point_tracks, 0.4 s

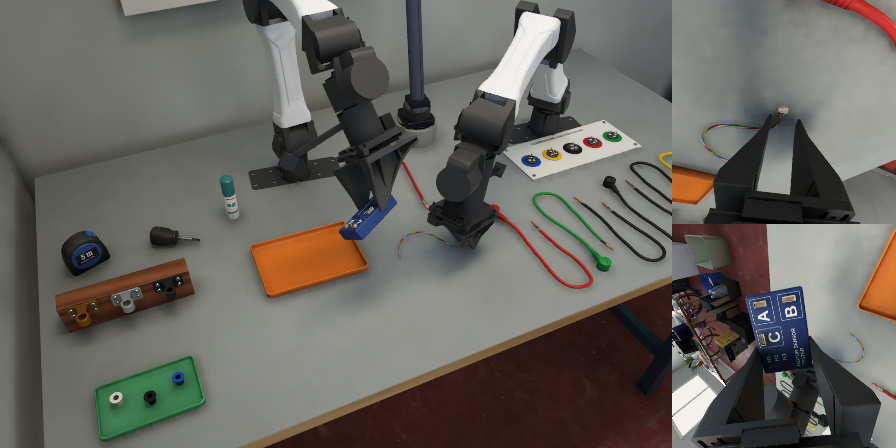R 53 -30 849, 42 88 19, -48 4 88, 54. L 246 29 1039, -9 83 54, 70 44 -56, 28. Camera 751, -2 -73 -68
0: (336.3, 131.4, 0.825)
1: (383.0, 201.8, 0.816)
2: (357.1, 205.0, 0.881)
10: (481.6, 182.5, 0.974)
11: (477.6, 244.6, 1.026)
12: (456.1, 232.8, 1.053)

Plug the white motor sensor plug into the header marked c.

0: (336.3, 131.4, 0.825)
1: (381.0, 202.1, 0.820)
2: (358.7, 204.8, 0.877)
10: (481.3, 183.5, 0.974)
11: (477.5, 245.2, 1.027)
12: (456.2, 233.3, 1.054)
